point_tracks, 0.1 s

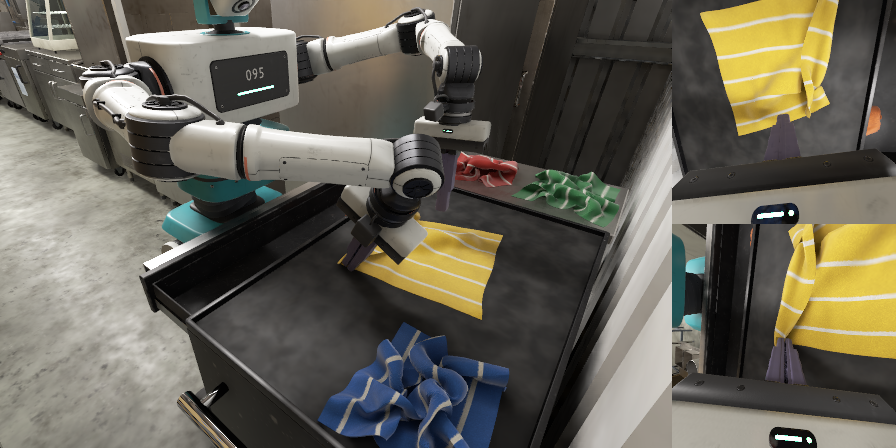R 29 65 656, -26 52 82, 69 69 -21, 2. L 216 -41 752, 2 89 45, -86 -21 46, 0. Base. Camera 1382, 0 -85 -53
0: (374.9, 224.9, 0.558)
1: (347.1, 255.4, 0.658)
2: (355.7, 264.1, 0.654)
10: (448.5, 144.3, 0.699)
11: (436.6, 201.9, 0.757)
12: (446.4, 203.7, 0.748)
base: (0.000, 0.000, 0.000)

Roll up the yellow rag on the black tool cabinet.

0: (374.9, 224.8, 0.558)
1: (347.3, 255.7, 0.658)
2: (355.3, 263.7, 0.654)
10: (427.7, 144.0, 0.711)
11: (415.8, 200.3, 0.770)
12: (425.3, 202.1, 0.763)
